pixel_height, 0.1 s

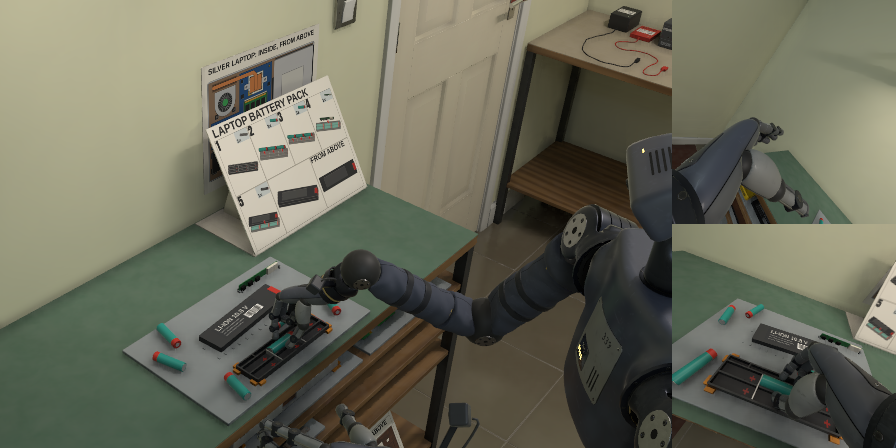R -30 1080 1231, -24 93 -27, -76 -1 65, 10, tips 15 29 124, 15 65 126, 6 45 67, -10 41 60, -22 40 54. L 15 799 754, -58 17 80, 81 23 54, 96, tips 15 12 123, 21 -106 124, 4 -106 125, -13 -107 122, -28 -104 102. Camera 1113, 4 55 83, 100 -7 0

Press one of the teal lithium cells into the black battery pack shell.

R282334039499499500499t500500500i500499500m500499506r500500504l501498505 L306420315
